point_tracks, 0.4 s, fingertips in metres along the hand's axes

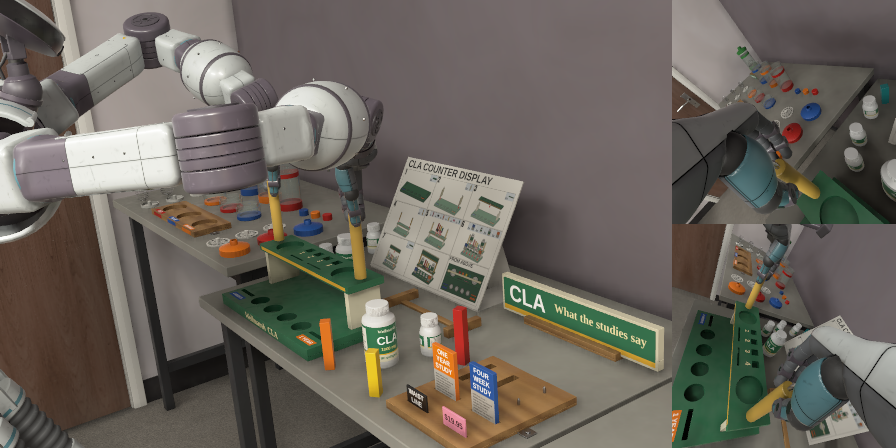R 39 -19 1672, 12 94 31, -3 -31 95, 14, tips 22 41 153, 34 77 154, 9 74 155. L -153 -93 1981, 10 95 29, 16 28 -95, 37, tips 22 -29 153, 34 -87 155, 9 -87 154. Base. Camera 744, -10 -95 -29
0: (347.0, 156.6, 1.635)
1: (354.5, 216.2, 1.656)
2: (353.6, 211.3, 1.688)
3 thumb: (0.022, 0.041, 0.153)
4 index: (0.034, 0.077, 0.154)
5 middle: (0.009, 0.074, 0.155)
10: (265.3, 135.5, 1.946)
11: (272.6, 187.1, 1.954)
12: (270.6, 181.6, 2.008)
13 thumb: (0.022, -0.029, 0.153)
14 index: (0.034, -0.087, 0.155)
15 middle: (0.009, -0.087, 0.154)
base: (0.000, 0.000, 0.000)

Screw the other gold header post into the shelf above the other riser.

0: (347.0, 156.6, 1.635)
1: (354.2, 215.2, 1.662)
2: (353.7, 212.3, 1.681)
3 thumb: (0.022, 0.067, 0.143)
4 index: (0.032, 0.065, 0.150)
5 middle: (0.008, 0.059, 0.148)
10: (265.3, 135.5, 1.946)
11: (272.3, 186.4, 1.961)
12: (270.9, 182.4, 2.001)
13 thumb: (0.022, -0.037, 0.153)
14 index: (0.034, -0.078, 0.155)
15 middle: (0.009, -0.079, 0.154)
